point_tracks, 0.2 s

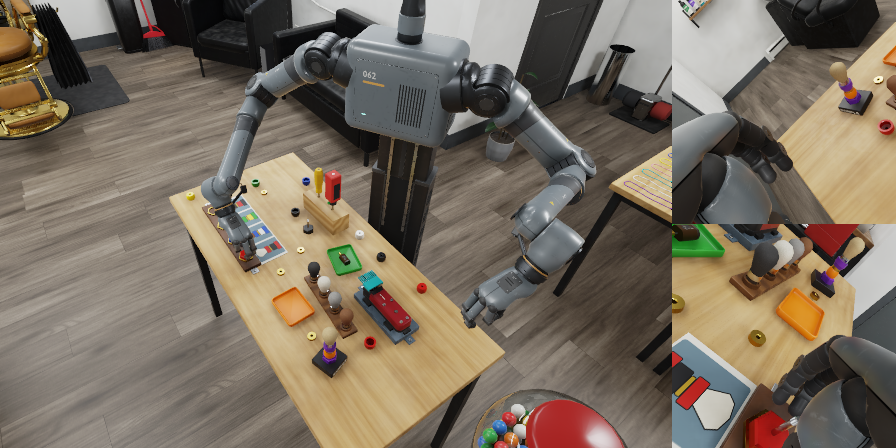R -296 82 1372, -1 72 70, 60 56 -57, 40, tips 17 16 124, 26 73 125, 6 73 124, -14 43 57. L 326 196 924, -1 72 69, 91 -27 30, 58, tips 17 -9 124, 27 -84 125, 6 -84 124, -13 -40 66. Base. Camera 1064, 1 -72 -69
0: (239.0, 221.6, 1.289)
1: (240.3, 242.7, 1.389)
2: (248.9, 253.5, 1.355)
3: (0.017, 0.016, 0.124)
4: (0.026, 0.073, 0.125)
5: (0.006, 0.073, 0.124)
6: (-0.014, 0.043, 0.057)
10: (498.0, 277.5, 0.841)
11: (496.8, 306.1, 0.936)
12: (468.3, 318.1, 0.912)
13: (0.017, -0.009, 0.124)
14: (0.027, -0.084, 0.125)
15: (0.006, -0.084, 0.124)
16: (-0.013, -0.040, 0.066)
base: (0.000, 0.000, 0.000)

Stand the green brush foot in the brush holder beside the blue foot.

0: (235.3, 208.0, 1.276)
1: (236.5, 228.2, 1.384)
2: (245.9, 243.1, 1.336)
3: (0.017, 0.009, 0.124)
4: (0.027, 0.084, 0.125)
5: (0.006, 0.084, 0.125)
6: (-0.014, 0.040, 0.064)
10: (498.3, 277.2, 0.841)
11: (497.0, 305.9, 0.936)
12: (468.6, 317.8, 0.912)
13: (0.017, -0.010, 0.124)
16: (-0.013, -0.040, 0.067)
